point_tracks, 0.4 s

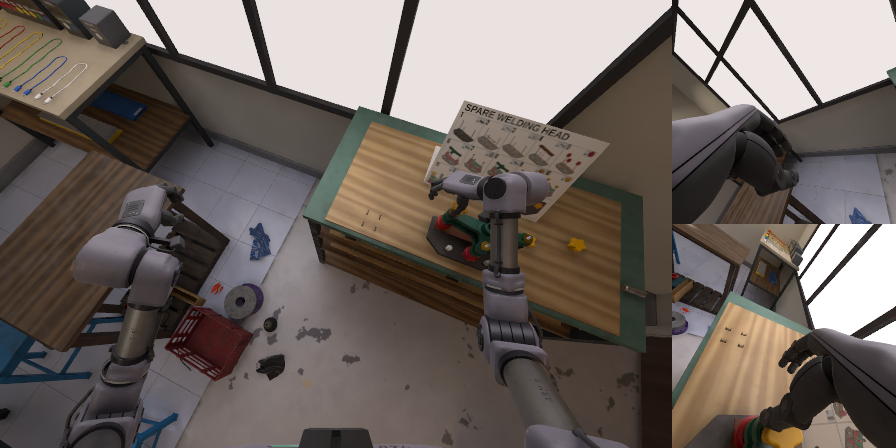R 322 -64 746, 0 37 93, -70 -67 26, 62, tips 18 5 124, 24 82 126, 5 82 125, -11 40 66, -27 38 59. L -379 -40 597, -7 3 100, 18 98 -2, 27, tips 15 -26 125, 22 -68 126, 5 -67 125, -11 -40 66, -27 -38 59. Base. Head 0 69. Camera 853, 0 -36 -93
0: (461.4, 180.4, 0.634)
1: (453.8, 210.4, 0.735)
2: (431.6, 192.8, 0.757)
3: (0.018, 0.005, 0.124)
4: (0.024, 0.082, 0.126)
5: (0.005, 0.082, 0.125)
6: (-0.011, 0.040, 0.066)
7: (-0.027, 0.038, 0.059)
10: (141.4, 200.6, 0.477)
11: (178.5, 216.1, 0.596)
12: (175.1, 196.9, 0.597)
13: (0.015, -0.026, 0.125)
14: (0.022, -0.068, 0.126)
15: (0.005, -0.067, 0.125)
16: (-0.011, -0.040, 0.066)
17: (-0.027, -0.038, 0.059)
base: (0.000, 0.000, 0.000)
head: (0.002, 1.198)

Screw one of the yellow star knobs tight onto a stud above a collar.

0: (468.3, 170.1, 0.645)
1: (458.5, 199.8, 0.748)
2: (439.4, 185.0, 0.766)
3: (0.015, 0.016, 0.124)
6: (-0.012, 0.040, 0.066)
7: (-0.027, 0.037, 0.059)
10: (141.6, 200.4, 0.477)
11: (178.7, 216.0, 0.596)
12: (175.2, 196.6, 0.597)
